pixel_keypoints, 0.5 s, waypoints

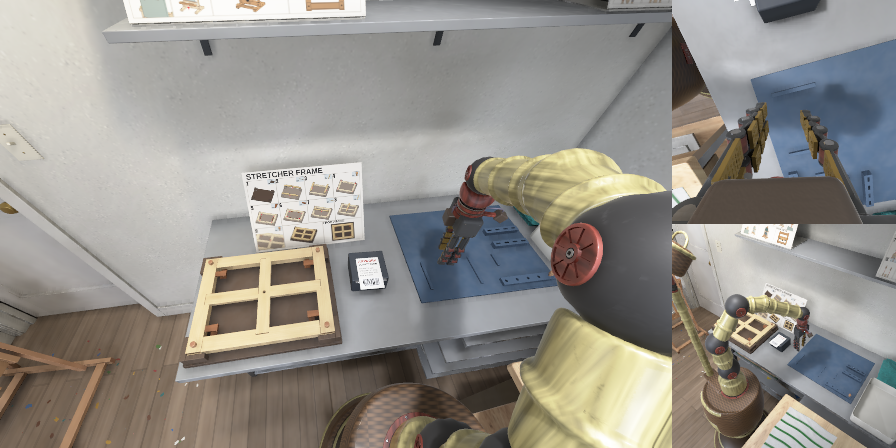R 324 82 762, -1 67 74, 8 -74 67, 44. Base. Camera 1609, 0 -66 -75

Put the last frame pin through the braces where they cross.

R688499514663549518669529506 B500500500
